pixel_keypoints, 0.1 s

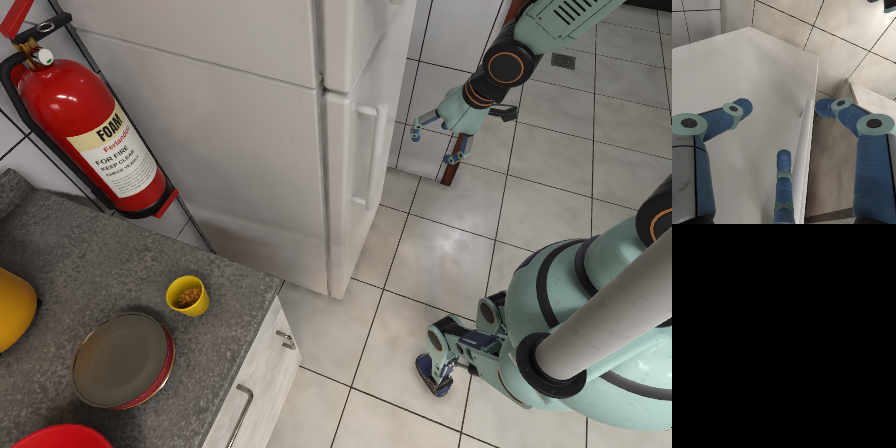R 215 -179 771, -19 29 94, -53 78 -35, 73, tips 0 -45 147, 39 22 147, -39 22 147. Camera 1510, 0 -52 -86

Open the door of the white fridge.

R629330521606356516589399520t500500500i500500500m500500500
